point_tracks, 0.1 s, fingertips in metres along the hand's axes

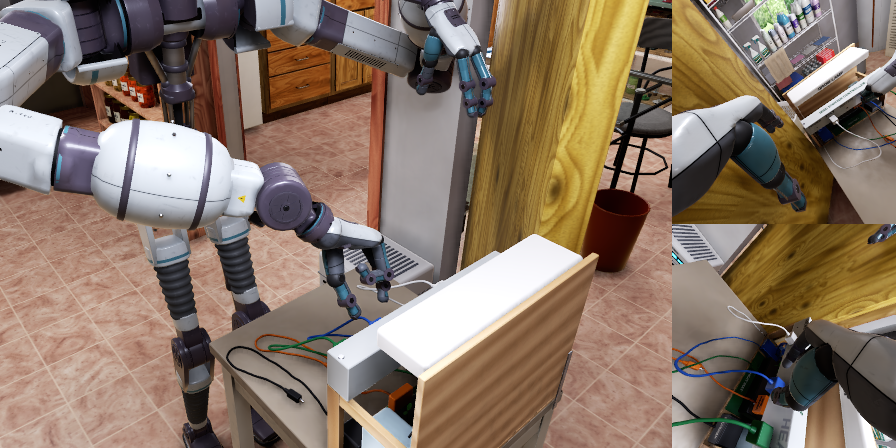R 54 127 986, 27 94 21, 77 -34 54, 26, tips 22 27 154, 22 90 155, 9 55 87. L 217 -246 1132, 0 85 53, -60 -43 68, 119, tips 21 13 152, 30 -130 154, 6 -130 154. Camera 873, 0 -85 -53
0: (348.4, 231.9, 0.961)
1: (357.2, 304.2, 0.973)
2: (377.1, 293.1, 0.998)
3 thumb: (0.022, 0.027, 0.154)
4 index: (0.022, 0.090, 0.155)
5 middle: (0.009, 0.055, 0.087)
10: (453.8, 32.6, 1.068)
11: (421.9, 86.2, 1.179)
12: (474.1, 106.3, 1.085)
13 thumb: (0.021, 0.013, 0.152)
14 index: (0.030, -0.130, 0.154)
15 middle: (0.006, -0.130, 0.154)

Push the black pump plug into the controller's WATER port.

0: (343.2, 219.0, 0.960)
1: (352.2, 291.4, 0.974)
2: (371.7, 280.8, 0.998)
5 middle: (0.009, 0.054, 0.093)
10: (453.8, 32.8, 1.068)
11: (421.9, 86.3, 1.179)
12: (474.1, 106.5, 1.084)
